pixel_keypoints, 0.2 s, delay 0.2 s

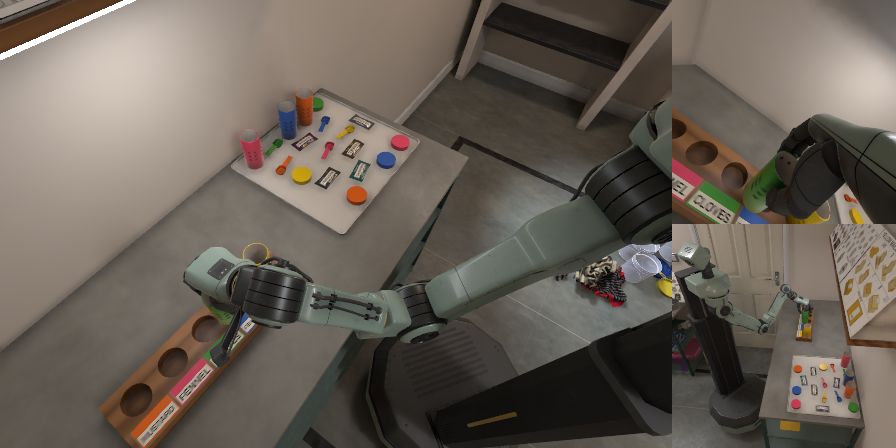R -226 139 684, -16 46 87, -79 -60 17, 49, tips 19 21 149, 31 88 150, 8 89 150, -14 52 67. Base. Camera 822, 4 -56 -83

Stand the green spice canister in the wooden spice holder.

R341599498364640500344613495t502517497i499492499m500493498r500500500 B500500500
